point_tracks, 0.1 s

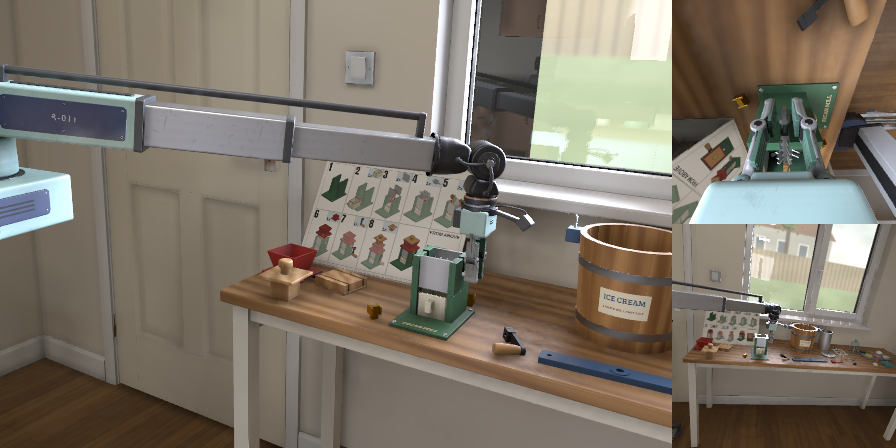R 276 98 1307, -3 96 26, -51 21 -83, 20. Base. Camera 540, 3 -96 -26
0: (478.0, 213.9, 1.275)
1: (476.3, 269.3, 1.324)
2: (469.6, 274.8, 1.290)
base: (0.000, 0.000, 0.000)

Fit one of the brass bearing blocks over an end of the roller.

0: (478.0, 213.9, 1.276)
1: (476.4, 269.3, 1.324)
2: (469.6, 274.8, 1.290)
